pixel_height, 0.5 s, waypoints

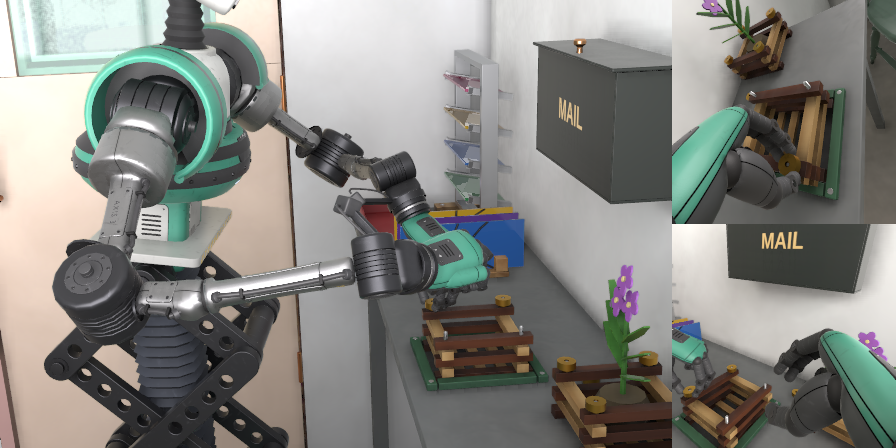R 137 429 1128, 12 71 70, 86 -43 28, 32, tips 15 23 125, 24 71 126, 6 70 125, -10 40 66, -22 39 59. L 133 553 1360, 0 100 2, -64 -1 77, 18, tips 16 -31 124, 24 -63 125, 6 -64 125, -9 -40 60, -21 -40 54. Base. Camera 641, -1 29 96, 100 4 0

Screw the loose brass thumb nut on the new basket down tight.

R450278212500500500501t500500500i500500500m500500500r500500499l500500500 L431299088499625501486t501491497i499506498m500504498r499500497l500499498 B500500500
